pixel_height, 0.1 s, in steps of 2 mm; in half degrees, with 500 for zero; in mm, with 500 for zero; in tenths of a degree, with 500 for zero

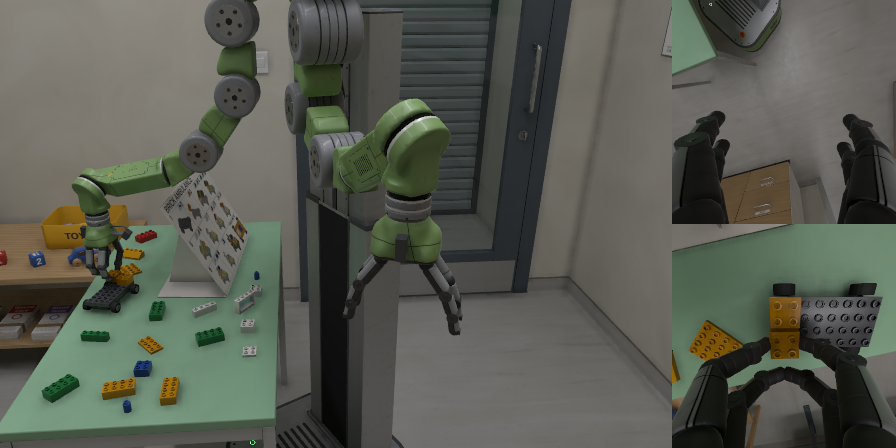R -632 728 1356, -1 100 0, -16 0 -99, 25, tips 18 -19 146, 18 21 147, -18 5 141, -18 -5 141. L 95 426 675, 0 100 0, 96 0 -27, 126, tips 18 74 147, 18 -74 147, -18 -74 147, -18 74 147. Base. Camera 1507, 0 40 92, 100 0 0

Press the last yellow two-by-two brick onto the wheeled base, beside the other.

R107272389500500500485t500532483i500454474m500474483r500526483 L402310541500500500500 B500500500
